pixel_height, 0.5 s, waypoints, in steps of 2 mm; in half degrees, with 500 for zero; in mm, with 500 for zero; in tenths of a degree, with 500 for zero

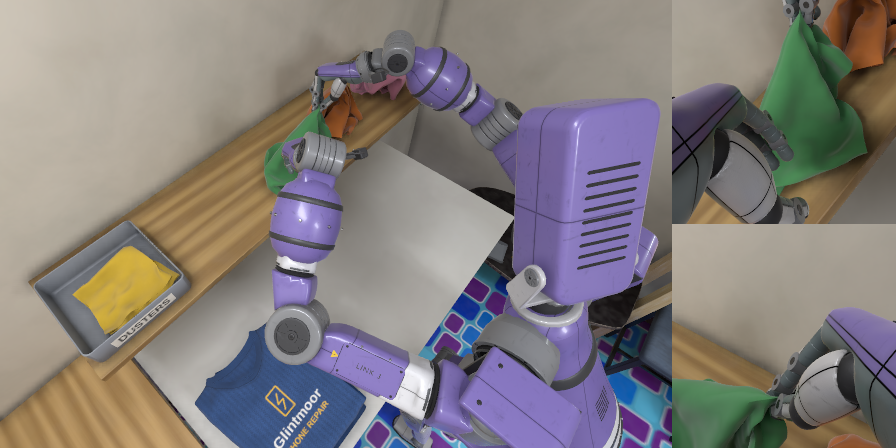R -43 557 711, -41 89 -17, -84 -30 45, 0, tips 13 43 124, 22 50 126, 3 49 126, -13 46 122. L -66 611 544, -5 99 11, 44 12 -89, 35, tips 15 -22 124, 21 -72 125, 4 -72 125, -13 -72 122. Base. Camera 1826, 0 83 56, 100 0 0

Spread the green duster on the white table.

R317106633499484507501t508542473i495472485m503485491 L317162590489492494501t500500500i500500500m500500500r500500500 B500500500
